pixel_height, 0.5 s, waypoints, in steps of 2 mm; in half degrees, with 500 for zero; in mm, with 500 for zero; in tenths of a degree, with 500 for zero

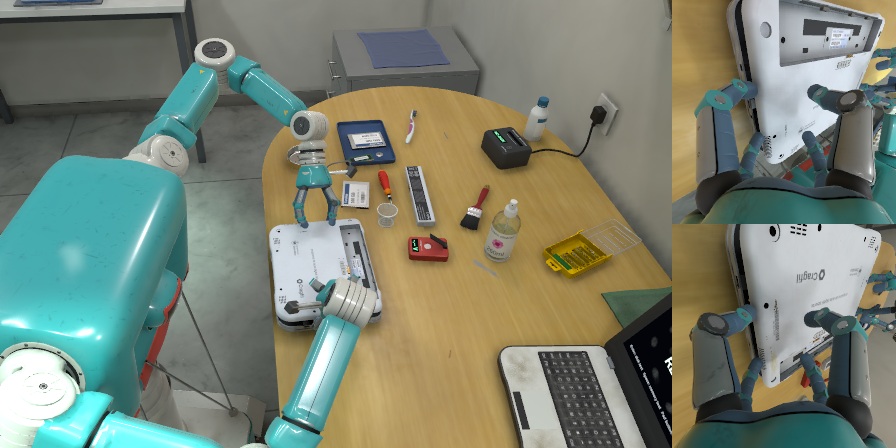R 20 856 668, -10 77 63, 61 -45 65, 70, tips 0 -46 123, 37 0 123, 0 37 123, -47 0 123. L -19 858 899, 9 78 -62, 79 -44 -44, 73, tips 0 41 123, 44 0 123, 0 -45 123, -41 0 123. Base. Camera 1674, 2 69 72, 100 -3 0

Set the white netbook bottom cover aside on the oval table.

R332294416502500501479t500510499i495500499m500495499r512500499 L316216415498500499483t500500500i483500498m500519497r500500500
